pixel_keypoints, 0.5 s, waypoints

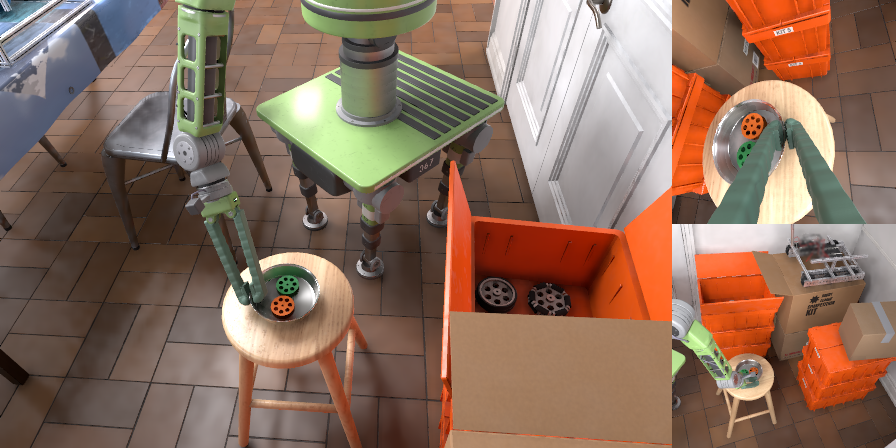R -179 148 1016, 29 93 22, -95 25 19, 4. Camera 1318, -5 -69 -72

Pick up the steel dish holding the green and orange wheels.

R396506457420584459413587458
